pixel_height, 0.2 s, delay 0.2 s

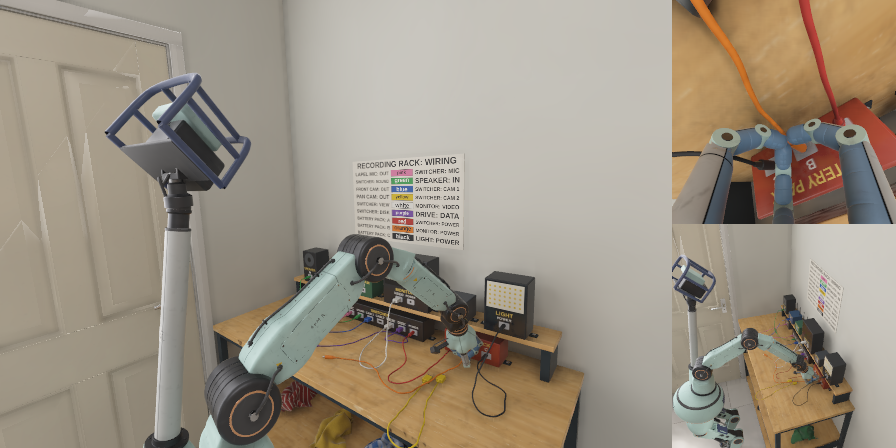R 390 605 1000, 34 86 37, 22 -46 86, 2, tips 0 -5 133, 12 5 134, -8 4 132. Base. Camera 628, -1 15 99, 100 5 0

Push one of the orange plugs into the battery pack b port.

R467355026500500500498t500510493i486494490m510495492 B500500500
